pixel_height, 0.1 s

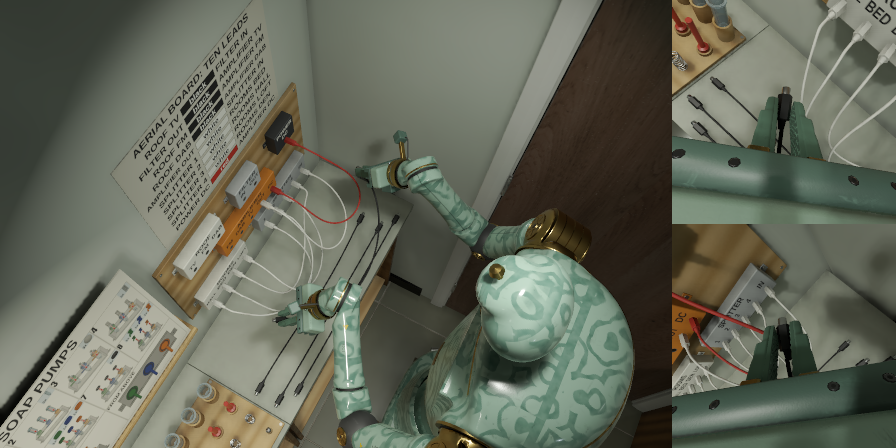R 46 1285 734, -61 66 43, 78 39 49, 14. L -152 1400 388, -71 71 -3, -5 -1 100, 14. Base. Camera 1593, -2 91 42, 100 2 0

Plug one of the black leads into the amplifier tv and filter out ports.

R355161355499489503486 L282307211503511499486 B500500500
